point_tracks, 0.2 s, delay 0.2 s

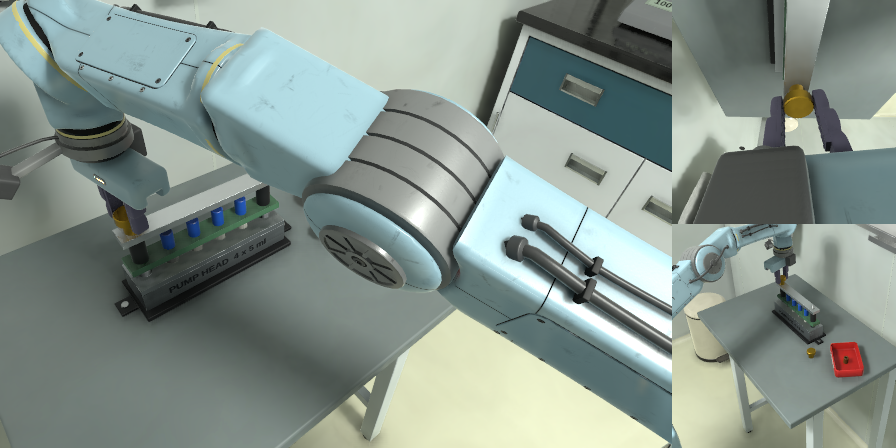R -248 -17 535, -9 72 69, 82 44 -36, 28. Camera 527, 8 -72 -69
0: (88.4, 116.3, 0.452)
1: (104.0, 199.1, 0.544)
2: (131.8, 217.4, 0.526)

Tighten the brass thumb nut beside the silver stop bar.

0: (100.7, 114.1, 0.457)
1: (131.0, 194.3, 0.553)
2: (124.6, 216.9, 0.526)
